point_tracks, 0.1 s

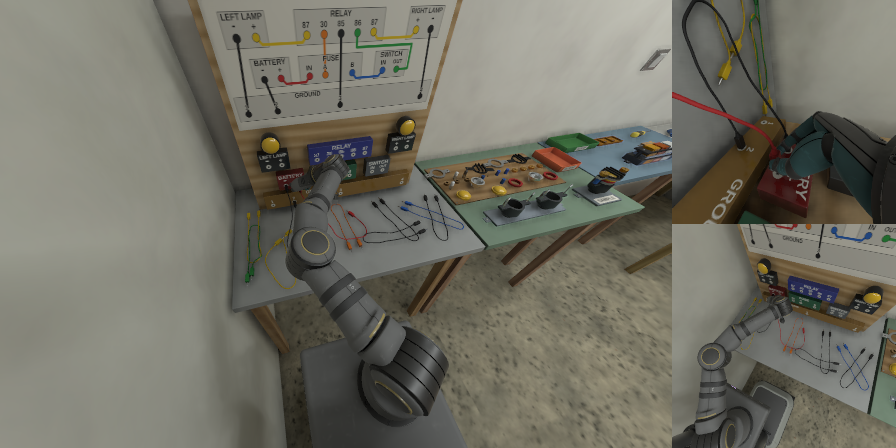R -134 -128 838, -18 2 98, -96 20 -18, 2, tips 11 29 105, 13 48 105, 6 38 53. Base. Head -15 48. Camera 668, 0 -67 -74
0: (299.4, 181.7, 0.720)
1: (301.4, 187.7, 0.840)
2: (295.6, 188.7, 0.836)
3: (0.011, 0.029, 0.105)
4: (0.013, 0.048, 0.105)
5: (0.006, 0.038, 0.053)
base: (0.000, 0.000, 0.000)
head: (-0.260, 0.839)

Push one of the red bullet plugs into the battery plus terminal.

0: (299.4, 180.3, 0.724)
1: (301.2, 186.4, 0.844)
2: (295.8, 187.3, 0.840)
3: (0.013, 0.043, 0.100)
4: (0.015, 0.034, 0.100)
head: (-0.259, 0.839)
